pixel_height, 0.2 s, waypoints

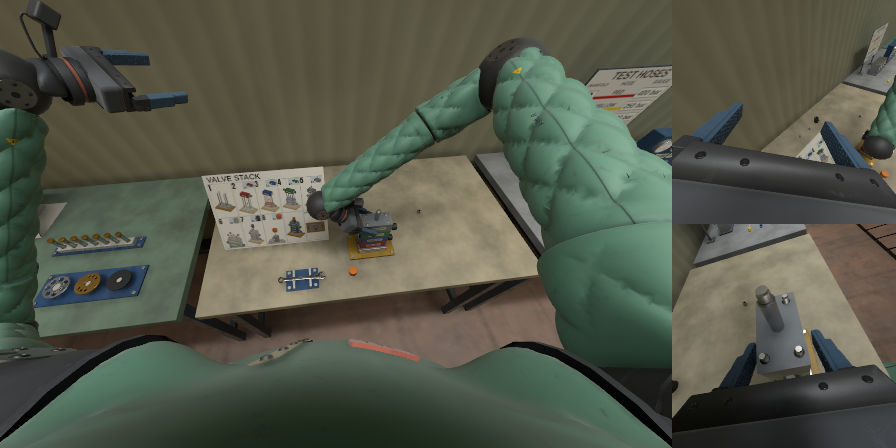R 123 643 443, 80 59 10, 12 1 -99, 74. L -359 212 507, 53 30 79, 72 34 -61, 110. Base. Head 1 55. Camera 810, 0 82 57, 100 0 0

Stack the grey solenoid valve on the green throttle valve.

R364220186500500500460 L160077598500500500500 B500500500
